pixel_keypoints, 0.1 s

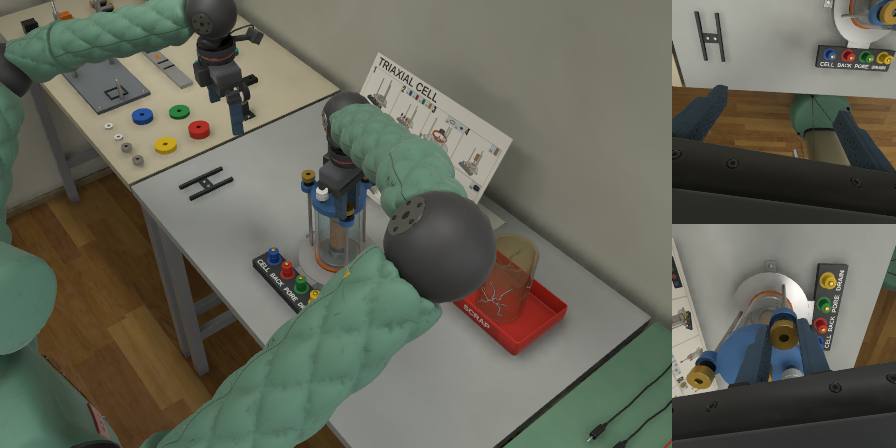R 21 -32 1336, 0 71 71, -62 56 -56, 27. L -213 -217 1366, 1 71 70, 47 62 -63, 110. Base. Camera 1151, -1 -71 -71

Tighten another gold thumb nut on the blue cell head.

R510401501513470495506478506 L382251500 B500500500
